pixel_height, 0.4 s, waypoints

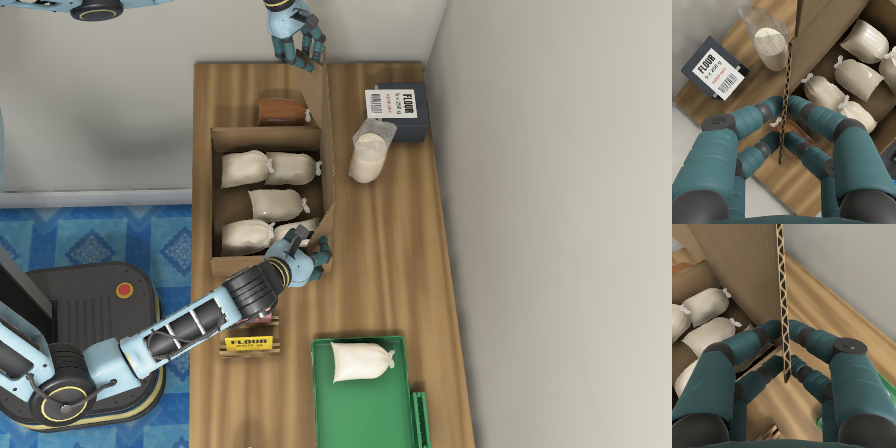R 70 1225 496, 50 62 61, 80 -6 -60, 0, tips 18 -8 130, 19 6 130, -19 7 131, -19 -7 130. L 45 1173 868, 39 88 -29, -71 8 -70, 0, tips 18 8 131, 19 -6 130, -19 -8 131, -19 6 130. Base. Camera 1465, 8 91 40, 100 -9 0

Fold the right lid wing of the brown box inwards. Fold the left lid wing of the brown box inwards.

R299237234514529500500t500509496i500486493m500484492r500513494 L291068287482464504500t500490496i500513493m500516492r500487493 B500500500
